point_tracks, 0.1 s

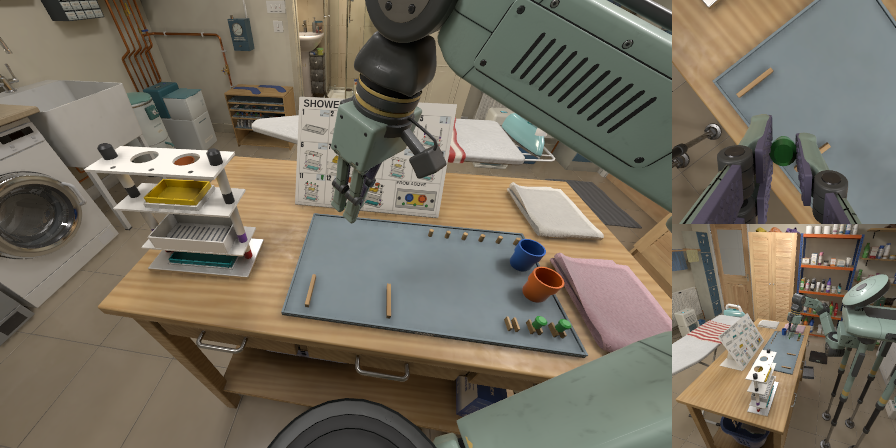R 24 -33 386, -17 60 78, 72 -47 51, 15. Base. Head 8 42. Camera 493, 0 -74 -68
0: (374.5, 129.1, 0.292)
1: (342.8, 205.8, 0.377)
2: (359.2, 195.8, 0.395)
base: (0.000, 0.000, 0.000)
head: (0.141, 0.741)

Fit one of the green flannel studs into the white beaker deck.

0: (329.4, 112.2, 0.290)
1: (309.2, 192.2, 0.376)
2: (323.8, 184.0, 0.391)
head: (0.142, 0.741)
